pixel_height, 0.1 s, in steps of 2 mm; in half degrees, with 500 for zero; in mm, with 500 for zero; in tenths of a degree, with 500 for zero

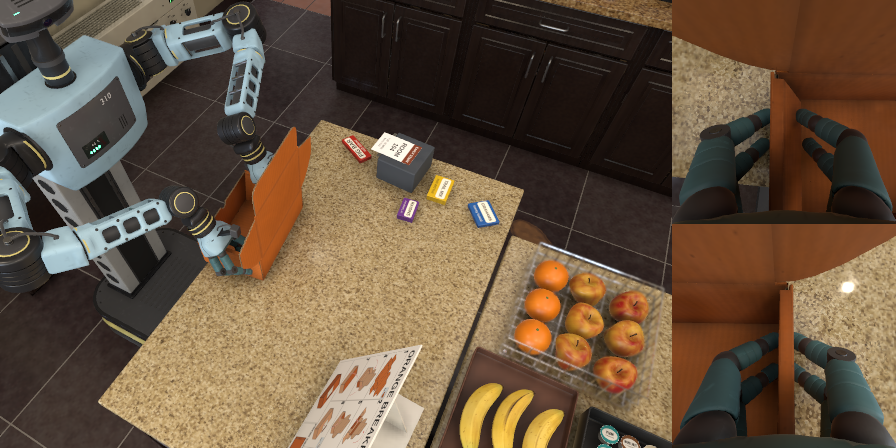R -225 984 613, 52 82 -23, -35 -4 -94, 3, tips 19 -10 129, 19 10 131, -19 9 128, -19 -11 127. L -144 977 821, 43 88 -19, -36 -3 -93, 20, tips 19 19 130, 19 -18 129, -19 -24 129, -19 29 130. Base. Camera 1883, -1 80 60, 100 1 0

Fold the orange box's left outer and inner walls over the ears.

R244268446498500496497t500514493i500475487m500486493r500511495 L284196451503500499484t500492499i500510498m500508499r500492499 B500500500
